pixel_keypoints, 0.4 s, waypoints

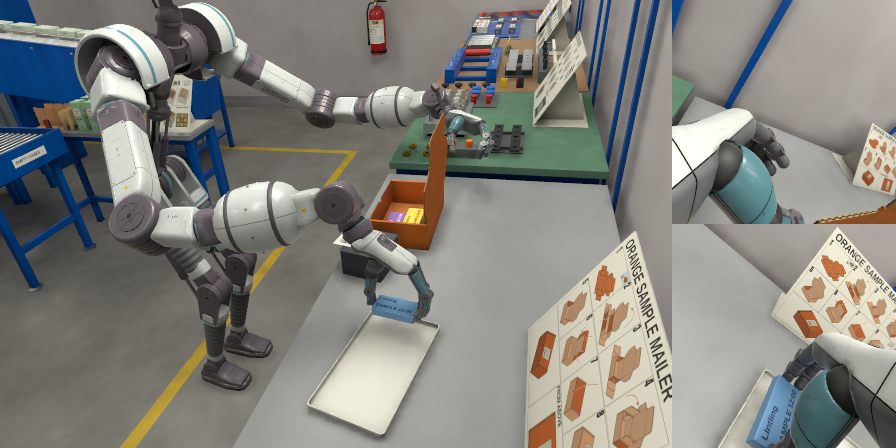R 126 167 1047, 5 92 40, 89 14 -43, 88, tips 22 5 154, 30 113 155, 6 114 155. L 389 -223 1467, -24 82 -52, -95 -8 30, 57, tips 21 -19 153, 30 -96 155, 5 -97 154. Base. Camera 1565, -10 -85 -51

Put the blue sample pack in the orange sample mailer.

R536501539518579517561574555t500518500i500488500m500494500 L632345500617387499640388501t500500500i500500500m500500500 B500500500
